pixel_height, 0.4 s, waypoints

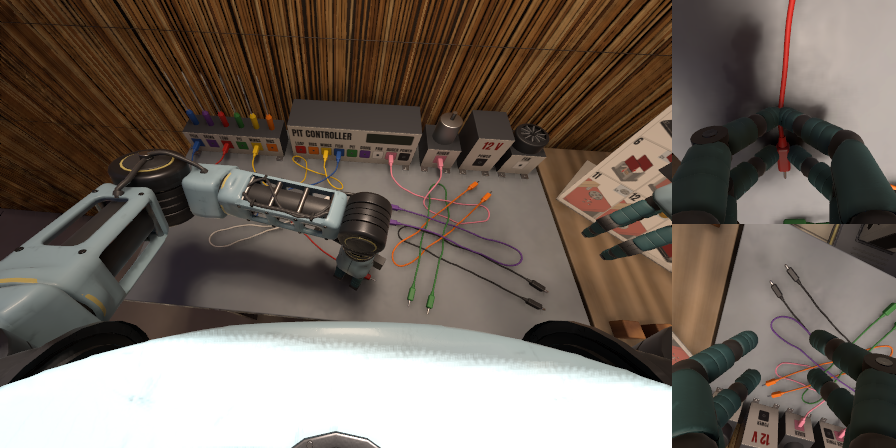R 415 330 146, -1 100 0, -95 0 -30, 40, tips 18 -28 131, 19 28 131, -19 28 131, -19 -28 131. L 41 528 157, 0 100 0, 51 0 86, 0, tips 19 1 129, 19 -8 130, -19 -11 130, -19 10 130. Base. Head 0 63. Camera 543, 0 89 45, 100 0 0

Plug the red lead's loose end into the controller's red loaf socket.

R618236213500500500499t500500500i500500500m500500500r500499500 L354265033500499500500t500467470i500546451m500548451r500453451 B500500500
